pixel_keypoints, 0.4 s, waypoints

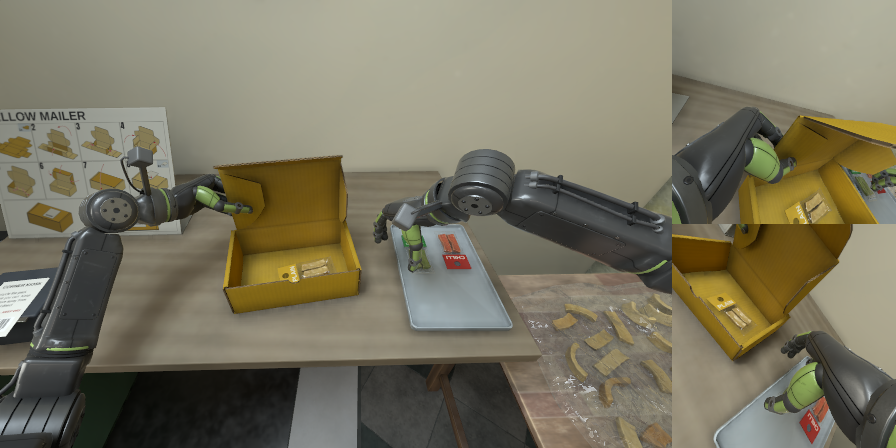R 114 49 539, 0 78 63, -50 -54 67, 75, tips 15 2 125, 23 92 126, 7 92 125, -10 40 66, -21 39 60. L -181 -45 582, 88 27 39, 13 65 -75, 3, tips 15 -26 124, 20 -44 123, 7 -44 124, -12 -46 121, -28 -49 110. Base. Head -3 41. Camera 1354, 0 -75 -66

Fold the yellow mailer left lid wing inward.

R585454571598539593555518534t500500500i500500500m500500500r500500500l500500500 L348437501410470504412462496t503472490i498514492m499507496r500501499l500499500 B500500500 E501499
